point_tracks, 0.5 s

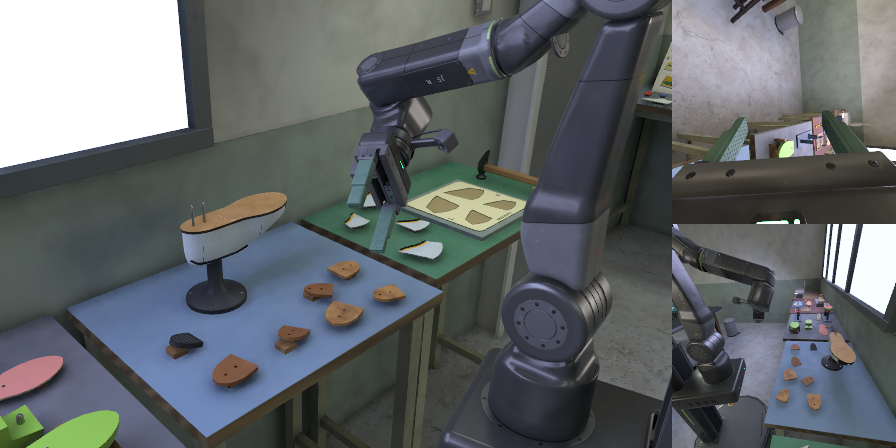R 44 -1 818, -27 78 -56, -33 -62 -71, 89. Base. Camera 647, 2 -91 -42
0: (386.8, 157.7, 0.885)
1: (378.5, 245.8, 0.857)
2: (354.9, 195.8, 0.779)
base: (0.000, 0.000, 0.000)

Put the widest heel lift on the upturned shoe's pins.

0: (376.6, 176.7, 0.977)
1: (345.8, 251.1, 0.977)
2: (364.0, 232.4, 0.885)
